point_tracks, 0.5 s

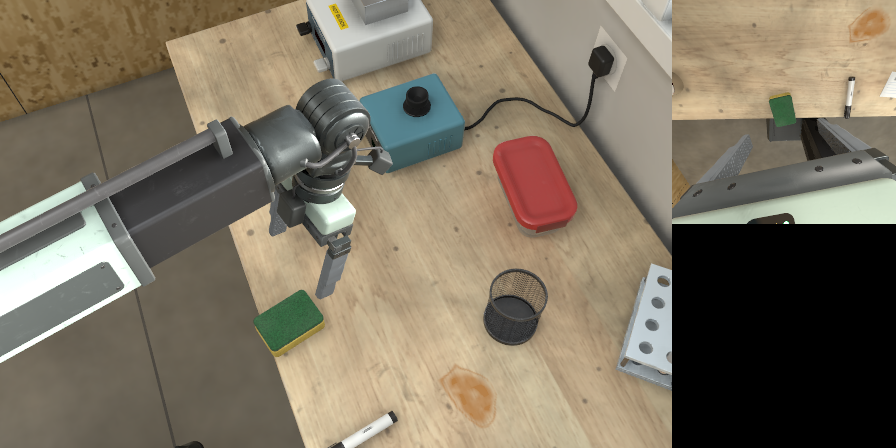R -48 45 1022, -17 64 75, 56 69 -46, 110. Camera 1077, -7 -52 -85
0: (313.4, 197.5, 0.932)
1: (275.6, 223.3, 1.052)
2: (326.3, 290.3, 0.992)

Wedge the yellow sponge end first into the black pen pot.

0: (318.7, 220.8, 0.982)
1: (281.1, 243.4, 1.101)
2: (329.7, 308.4, 1.040)
